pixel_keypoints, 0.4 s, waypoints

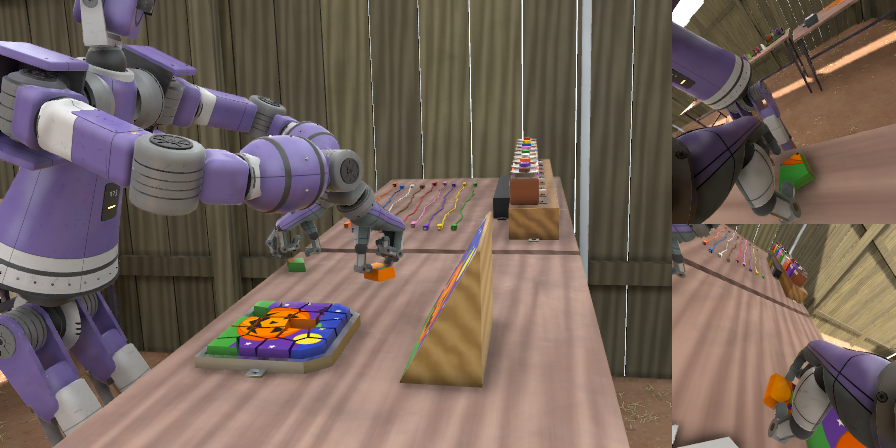R 77 84 1258, 7 98 20, 74 -18 65, 20, tips 17 22 107, 17 70 108, 6 44 65, -10 42 57. L -91 79 1583, 5 98 20, 99 -8 11, 27, tips 17 -18 106, 16 -76 107, 6 -43 74, -10 -40 66. Base. Camera 1252, -6 -98 -20

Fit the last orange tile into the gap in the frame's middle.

R490487437491595439498589437t500511496i502488495m500500498r500500499 L455472500t500500500i500500500m500500500r500500500
